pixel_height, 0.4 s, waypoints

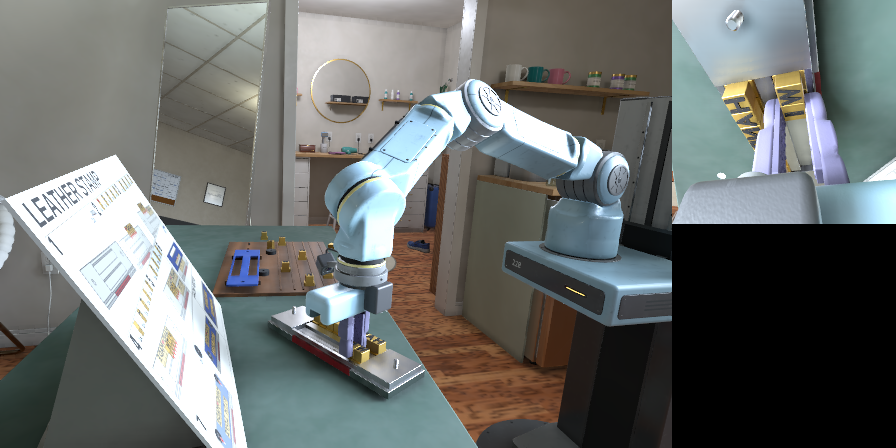R 40 277 525, 0 100 1, -72 0 -69, 15. Base. Camera 312, 1 21 98, 100 -4 0

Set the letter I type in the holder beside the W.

R356342034500500500515 B500499500
